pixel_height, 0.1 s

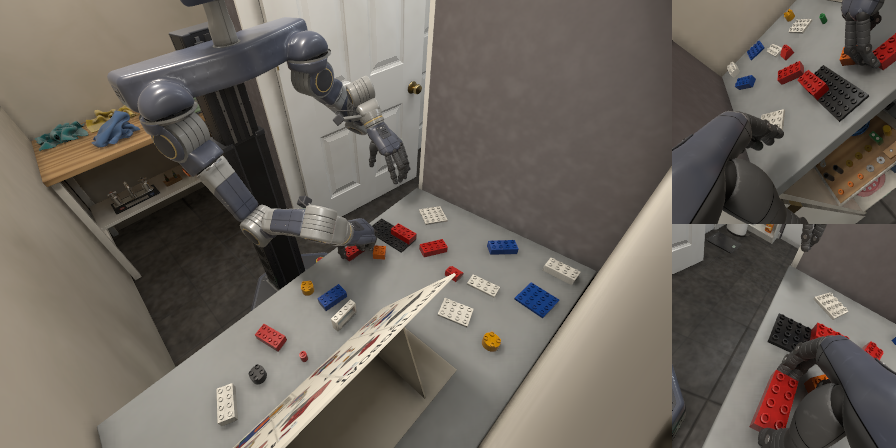R -30 629 584, -11 98 16, 80 -1 60, 57, tips 15 11 124, 23 83 125, 6 83 125, -10 40 60, -21 40 55. L 76 552 814, 0 100 0, -55 0 83, 96, tips 15 12 123, 21 -106 124, 4 -106 125, -13 -107 122, -28 -104 102. Base. Camera 651, -9 67 73, 99 13 0

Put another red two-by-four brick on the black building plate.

R353245026500501500485t503542489i498477496m500479494r500501497l500500499 L383170098500500500500 B500500500
